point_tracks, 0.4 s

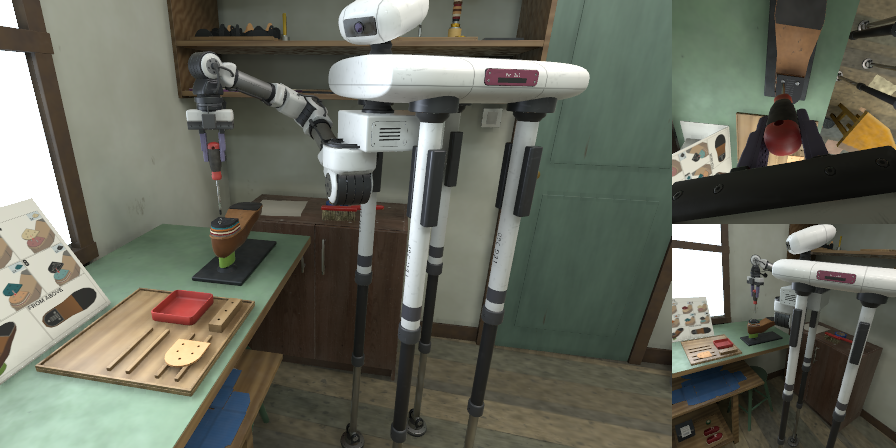R -325 -180 1003, -1 94 34, 98 -5 17, 31. Base. Camera 521, 2 -94 -35
0: (209.0, 109.0, 0.962)
1: (203.6, 155.9, 0.998)
2: (223.6, 155.5, 1.007)
base: (0.000, 0.000, 0.000)

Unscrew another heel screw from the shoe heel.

0: (208.6, 110.2, 0.963)
1: (206.2, 156.4, 1.009)
2: (220.2, 157.2, 1.000)
